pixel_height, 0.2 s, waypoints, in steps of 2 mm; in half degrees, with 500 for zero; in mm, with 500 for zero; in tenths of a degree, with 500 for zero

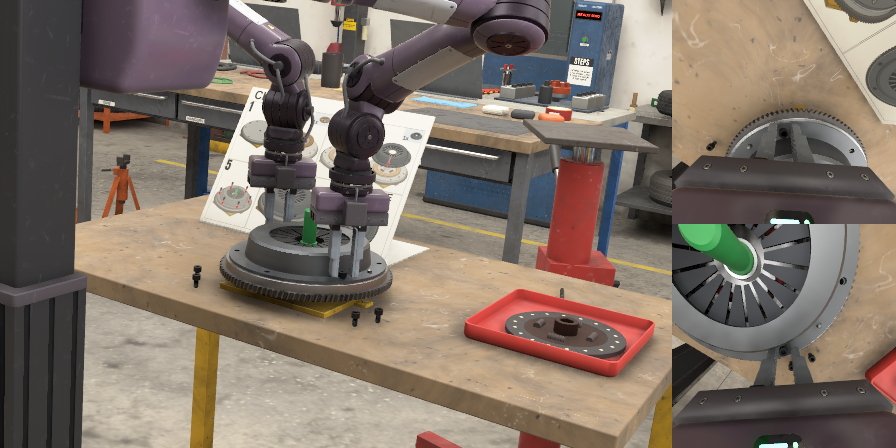R 50 423 1411, 0 100 0, 98 0 21, 20. L -64 423 1624, 0 100 0, 98 0 21, 20. Base. Camera 1296, 2 24 97, 100 -9 0

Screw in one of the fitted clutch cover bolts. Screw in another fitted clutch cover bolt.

R345267437500444500500 L276226436500444500500 B500500500
